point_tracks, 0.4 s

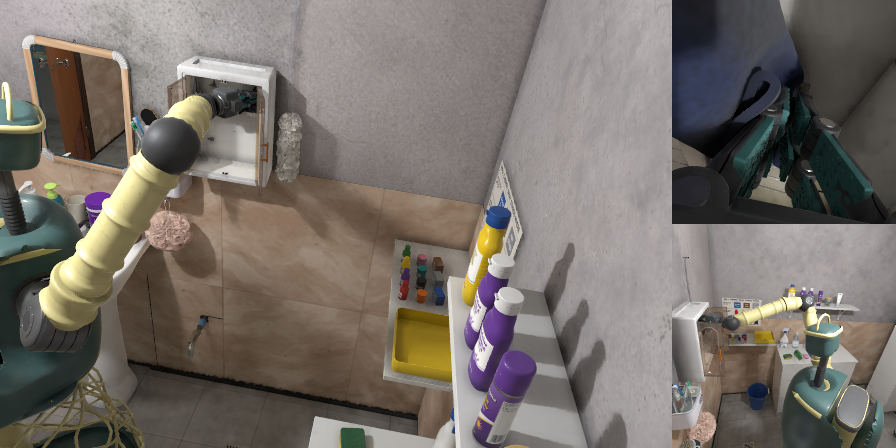R -277 -410 1698, 51 -34 79, 16 -86 -48, 5. Base. Camera 2110, 11 -83 -55
0: (223.5, 101.7, 1.604)
1: (248.5, 99.4, 1.704)
2: (249.1, 91.8, 1.692)
base: (0.000, 0.000, 0.000)

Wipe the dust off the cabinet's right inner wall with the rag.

0: (232.5, 101.0, 1.614)
1: (257.4, 102.0, 1.716)
2: (258.5, 94.7, 1.706)
